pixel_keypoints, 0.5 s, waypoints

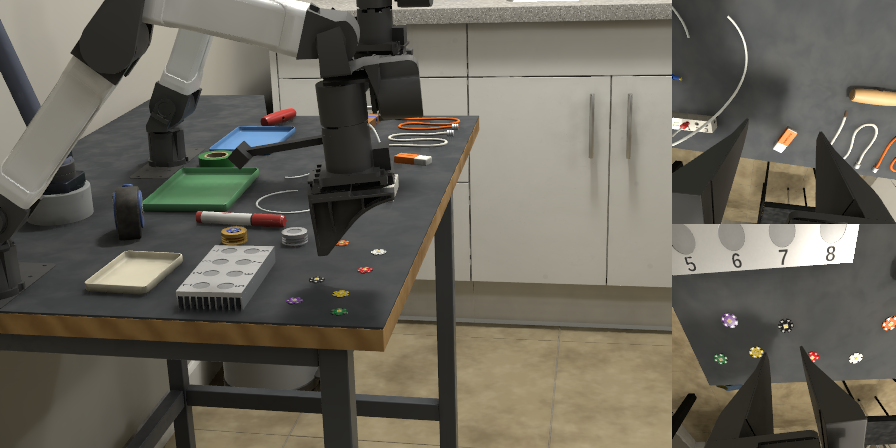R -16 21 1361, 12 94 32, 5 -33 94, 35. L 27 -211 1843, 6 95 31, 23 -32 92, 75. Camera 501, -5 -95 -32

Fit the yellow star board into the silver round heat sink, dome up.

R494412476502569476509544476 L511199500
